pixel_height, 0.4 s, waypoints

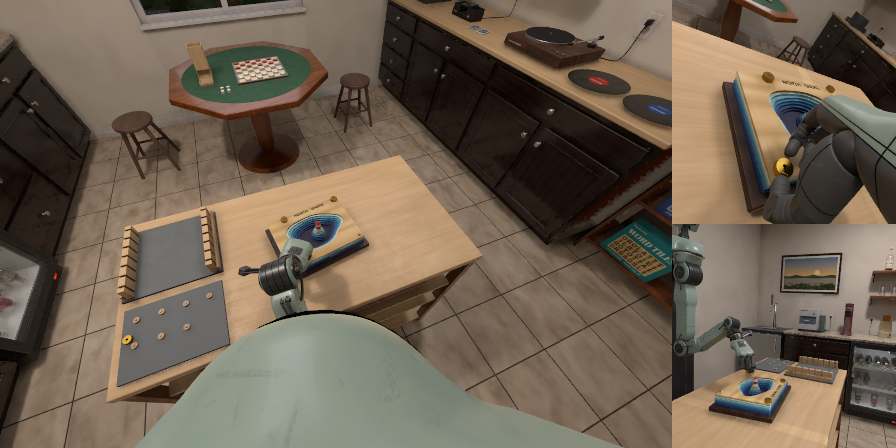R -134 729 372, -9 99 6, 22 -4 98, 15, tips 23 32 128, 23 81 131, 8 52 86, -13 49 76. Base. Camera 796, 0 80 59, 100 0 0

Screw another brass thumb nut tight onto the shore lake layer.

R293264067501441489501t500500500i500499500m500501503r500499504 B500500500
